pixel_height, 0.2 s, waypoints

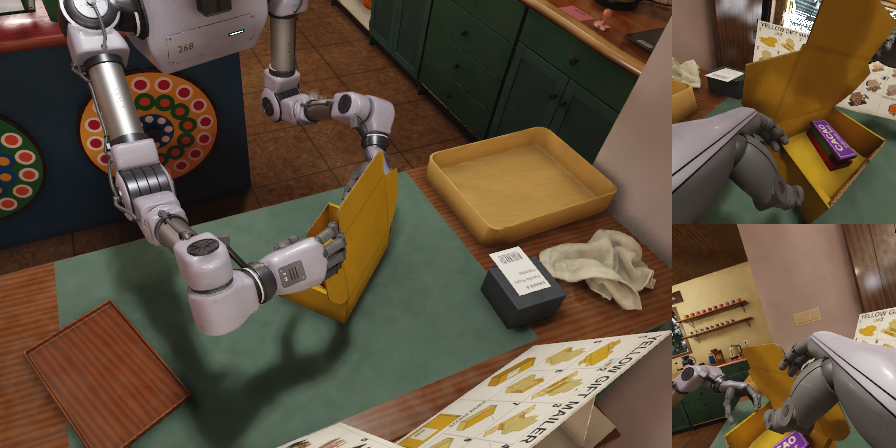R -6 656 601, 21 45 87, 93 -38 -3, 57, tips 15 11 124, 24 83 126, 5 83 126, -14 85 122, -36 83 110. L 93 805 840, -53 69 -50, -72 -5 69, 59, tips 15 -11 124, 24 -86 125, 5 -84 125, -14 -83 122, -36 -83 109. Base. Camera 888, 4 72 69, 100 -5 0

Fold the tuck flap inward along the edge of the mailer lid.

R300233233496498498503t500500500i500500500m500506501r501493499l500500500 L356205077502500502504t499500501i500501499m500492503r500500500l500500499 B500500500
